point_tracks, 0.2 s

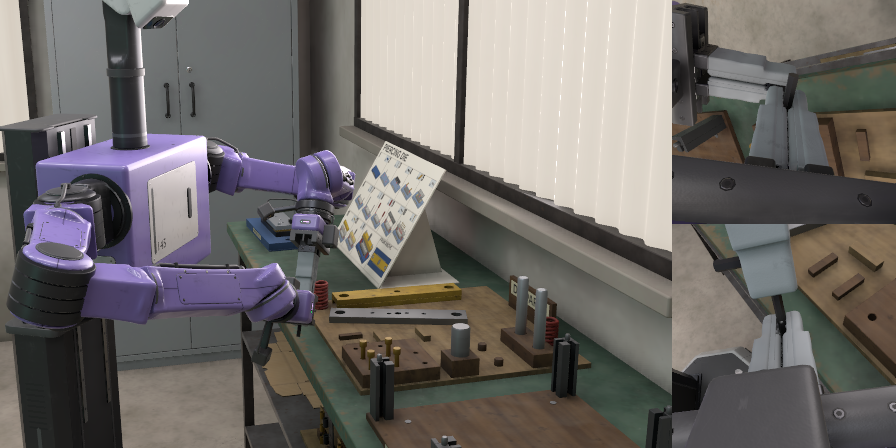R -61 159 1493, 22 28 94, 97 6 -24, 6. L -54 113 1508, -12 96 -25, 22 27 94, 5. Base. Camera 1404, 0 -97 -25
0: (279.9, 302.6, 1.380)
1: (292.1, 315.2, 1.496)
2: (306.5, 316.5, 1.490)
10: (312.1, 221.5, 1.538)
11: (305.5, 289.4, 1.520)
12: (301.7, 286.5, 1.496)
base: (0.000, 0.000, 0.000)

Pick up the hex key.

0: (279.8, 302.6, 1.380)
1: (285.9, 314.6, 1.499)
2: (312.7, 317.0, 1.487)
10: (312.0, 221.4, 1.538)
11: (305.1, 289.1, 1.517)
12: (302.2, 286.8, 1.498)
